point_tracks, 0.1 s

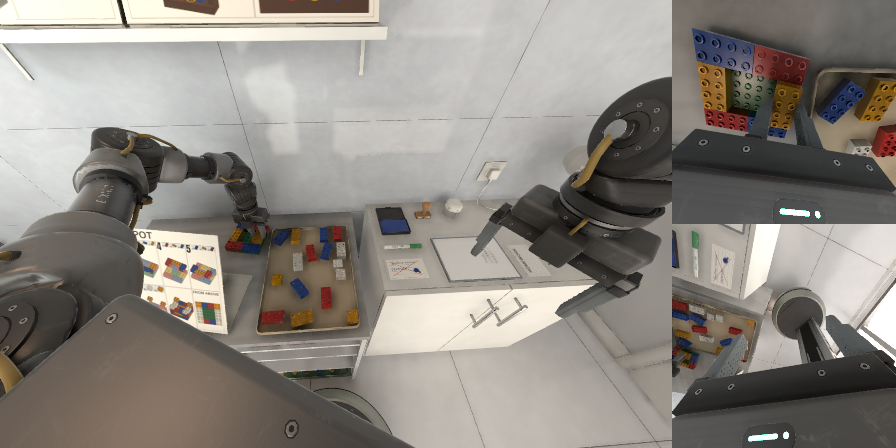R 263 73 322, 0 69 73, 60 58 -55, 110. L -295 37 848, 0 68 73, 99 10 -9, 30. Base. Camera 689, 0 -68 -73
0: (586.2, 214.3, 0.235)
1: (475.5, 245.0, 0.358)
2: (571.2, 309.9, 0.287)
10: (248.0, 209.7, 0.760)
11: (263.5, 233.4, 0.845)
12: (250.8, 232.1, 0.850)
base: (0.000, 0.000, 0.000)

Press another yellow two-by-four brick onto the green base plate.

0: (586.2, 214.4, 0.235)
1: (475.5, 245.1, 0.358)
2: (571.2, 310.0, 0.286)
10: (248.6, 211.6, 0.765)
11: (262.6, 234.8, 0.851)
12: (252.7, 233.7, 0.855)
